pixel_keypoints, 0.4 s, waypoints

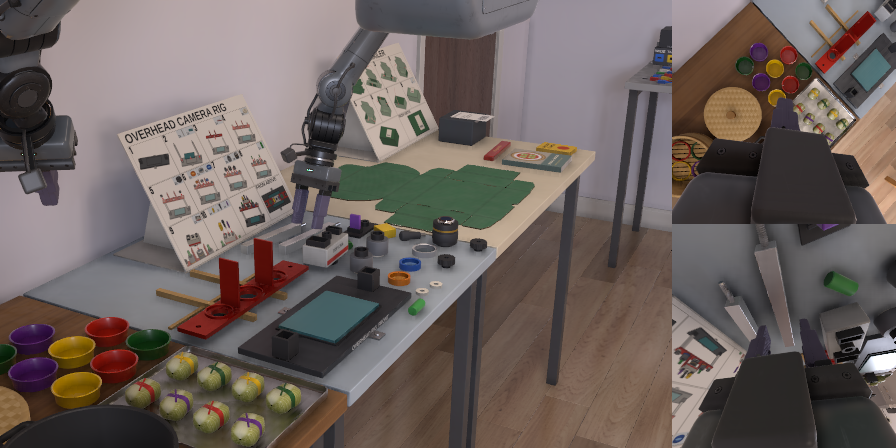R -61 -7 1849, -20 98 10, 79 22 -57, 44. L -373 -42 1128, -6 57 82, 99 -4 11, 0. Base. Camera 1480, 0 -93 -35

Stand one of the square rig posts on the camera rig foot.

R483432507460510507483519507 L194360500225450500205451500 B500500500
